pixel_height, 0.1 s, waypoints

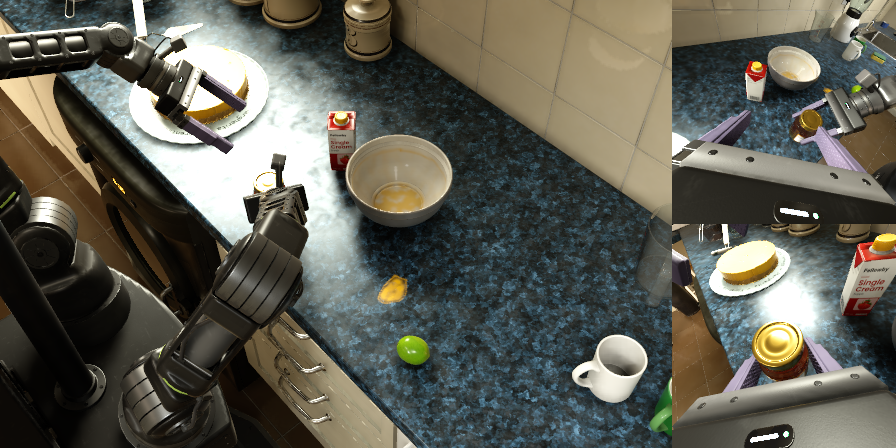R -187 1216 1039, -19 68 71, 96 0 26, 69. L -251 1093 1118, 74 66 -14, -13 -6 -99, 110. Camera 1281, -4 78 62, 100 5 0

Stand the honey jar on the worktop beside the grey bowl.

R268190082501500501490 L231124189500500500500
